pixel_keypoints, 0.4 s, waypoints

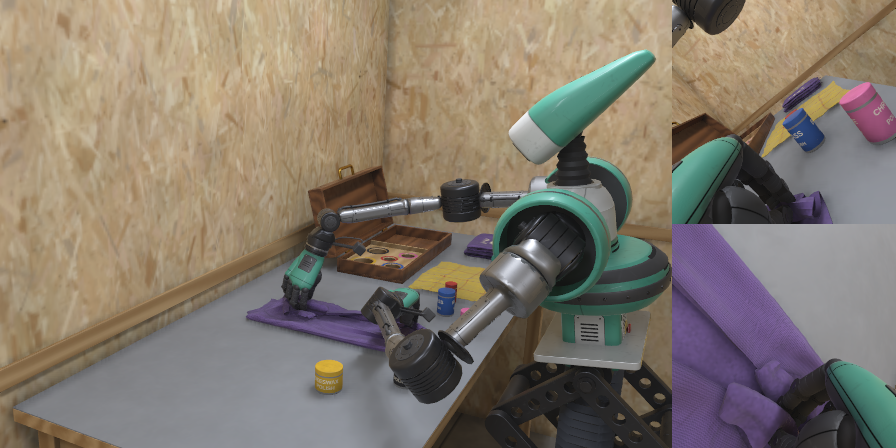R -78 197 1757, -11 75 65, -49 53 -69, 1, tips 17 44 122, 22 61 126, 5 59 126, -12 53 121, -28 55 109. L 183 237 1668, 21 70 69, -37 70 -61, 0, tips 10 -46 121, 17 -57 126, 3 -57 126, -13 -50 122, -28 -51 109. Base. Camera 690, 2 -96 -26

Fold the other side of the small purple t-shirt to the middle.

R472565500469612499467618502t502525487i498480492m500489495r500500500l501499500 L568599499574652498576642499t509475487i503520491m502511494r500500500 B500500500
